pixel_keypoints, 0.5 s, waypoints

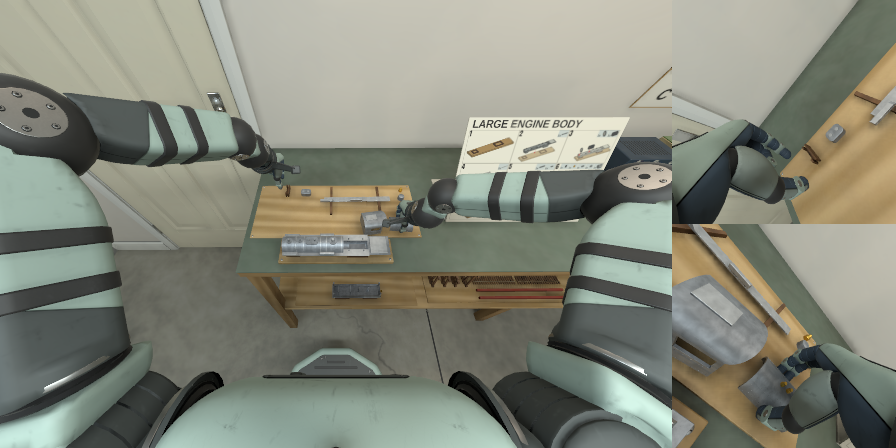R 202 -4 705, 1 58 82, 9 -81 57, 40, tips 13 13 104, 20 66 105, 6 66 105, -8 34 52. L -160 -127 660, 0 58 82, 0 82 -58, 16, tips 12 -19 105, 12 -60 105, 5 -36 62, -9 -34 56. Base. Head 0 55. Camera 1454, 0 -57 -82

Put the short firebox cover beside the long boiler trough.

R576451474565501483564482472t502522495i499487498m500489497r500500497 L435381500444438504445429496t500500500i500500500m500500499r500500500 B500500500
